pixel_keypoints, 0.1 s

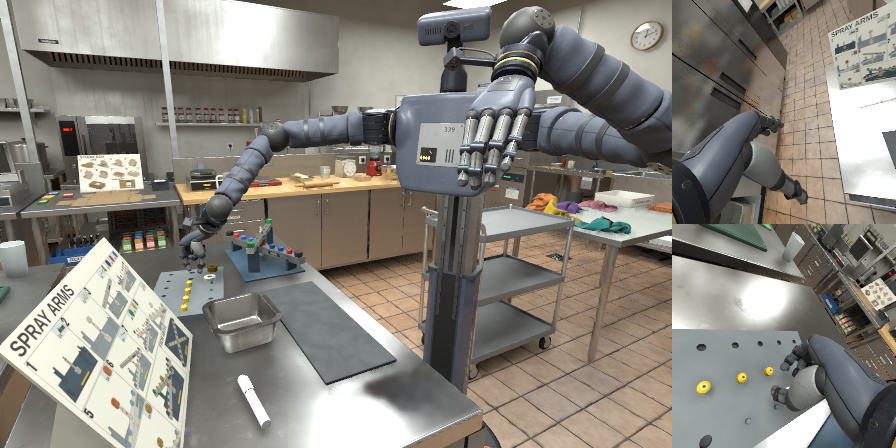R -429 134 1106, -1 97 26, -91 -11 41, 15, tips 15 26 124, 15 67 125, 6 43 74, -10 40 66, -21 39 60. L 205 -71 517, -1 97 26, 60 -20 77, 96, tips 15 12 123, 21 -106 124, 4 -106 125, -13 -107 122, -28 -104 102. Base. Camera 1392, 1 -97 -26

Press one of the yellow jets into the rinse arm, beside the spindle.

R353511504t500500500i499500500m500500500r499500500l501500500 L653289499 B500500500
